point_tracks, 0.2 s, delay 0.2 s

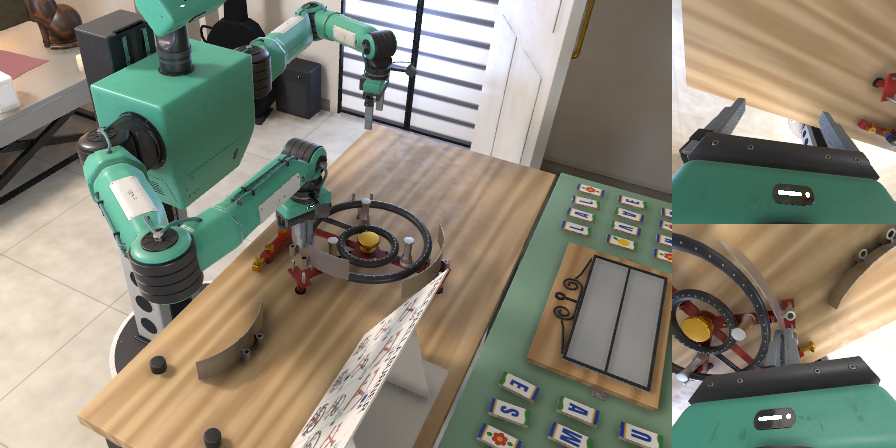R -70 37 1334, -3 79 61, -81 34 -48, 3. L 108 -308 1740, -3 79 62, -31 58 -75, 110. Base. Camera 1006, 3 -78 -62
0: (302.8, 194.6, 1.261)
1: (307.4, 237.9, 1.339)
2: (298.6, 241.7, 1.328)
10: (376.2, 75.0, 1.666)
11: (367.0, 125.1, 1.691)
12: (378.8, 104.5, 1.789)
base: (0.000, 0.000, 0.000)

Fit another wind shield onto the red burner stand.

0: (302.8, 197.8, 1.268)
1: (306.9, 241.1, 1.345)
2: (299.1, 244.2, 1.336)
10: (376.0, 75.0, 1.665)
11: (366.9, 125.1, 1.690)
12: (378.7, 104.6, 1.788)
